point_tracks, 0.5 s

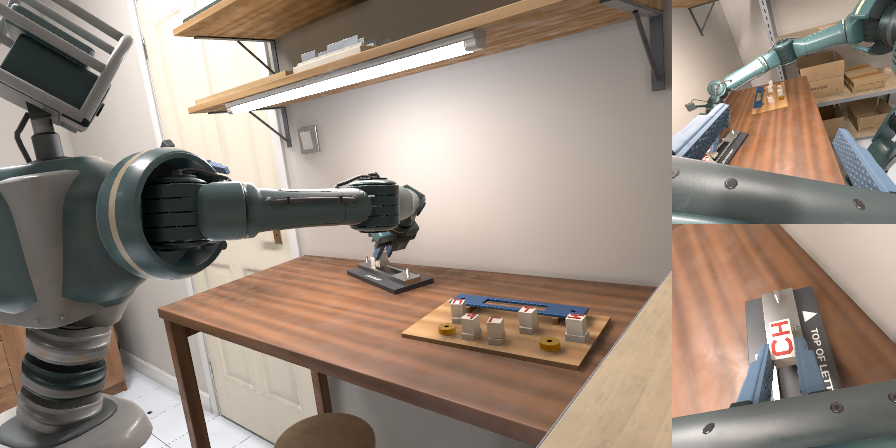R 120 76 1239, -21 61 77, 89 -20 40, 23. L -312 -96 1159, 74 20 -64, -60 62 -50, 110. Base. Camera 1266, -15 -97 -17
0: (395.8, 224.3, 1.147)
1: (374.4, 254.4, 1.231)
2: (388.7, 250.7, 1.248)
10: (179.0, 176.2, 1.236)
11: (185.0, 199.1, 1.126)
12: (224.9, 167.8, 1.191)
base: (0.000, 0.000, 0.000)

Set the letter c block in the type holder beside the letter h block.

0: (394.7, 225.6, 1.151)
1: (375.0, 255.2, 1.236)
2: (386.5, 252.2, 1.250)
10: (179.0, 176.2, 1.235)
11: (185.0, 199.1, 1.126)
12: (224.9, 167.8, 1.191)
